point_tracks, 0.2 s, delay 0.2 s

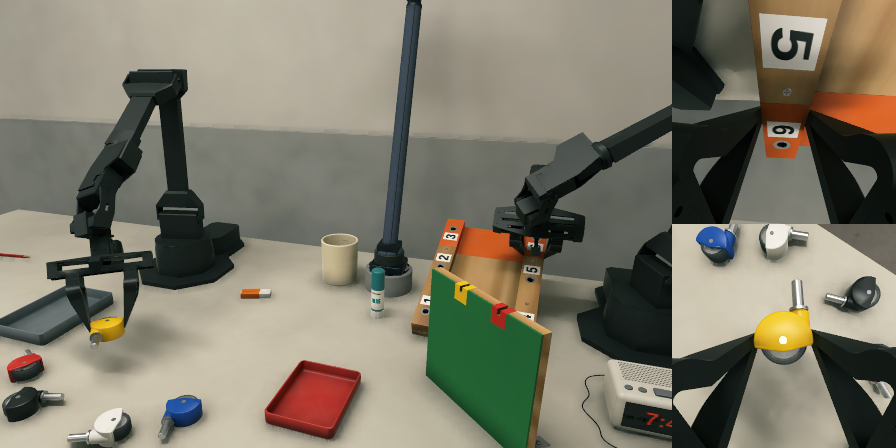R -354 153 763, 16 98 -15, -94 10 -32, 46. L 384 52 952, 27 54 80, -91 -11 39, 36. Camera 469, -1 -95 -32
0: (99.9, 245.4, 0.781)
1: (129.5, 318.0, 0.773)
2: (83.2, 325.1, 0.752)
10: (537.2, 215.6, 0.856)
11: (518.5, 247.7, 0.963)
12: (549.4, 251.6, 0.941)

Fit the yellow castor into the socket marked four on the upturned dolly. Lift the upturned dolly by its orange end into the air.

0: (108.1, 222.6, 0.737)
1: (136.9, 299.6, 0.732)
2: (97.8, 304.1, 0.692)
10: (541.0, 181.3, 0.816)
11: (523.1, 228.2, 0.909)
12: (549.7, 231.2, 0.891)
